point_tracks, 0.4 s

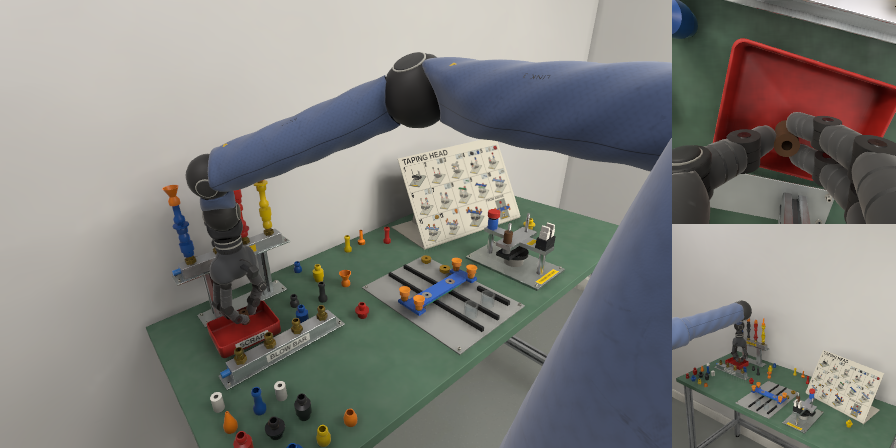R -223 212 955, 8 89 44, -70 37 -62, 9, tips 0 -18 177, 15 11 178, -15 16 179. Base. Camera 1495, -7 -89 -44
0: (233.8, 268.7, 0.903)
1: (248.4, 307.2, 0.964)
2: (238.3, 313.3, 0.946)
3: (0.000, -0.018, 0.177)
4: (0.015, 0.011, 0.178)
5: (-0.015, 0.016, 0.179)
base: (0.000, 0.000, 0.000)

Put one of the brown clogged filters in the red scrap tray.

0: (235.0, 274.3, 0.908)
1: (247.8, 313.3, 0.967)
2: (240.9, 317.4, 0.954)
3: (0.000, -0.012, 0.175)
4: (0.015, 0.009, 0.178)
5: (-0.015, 0.008, 0.176)
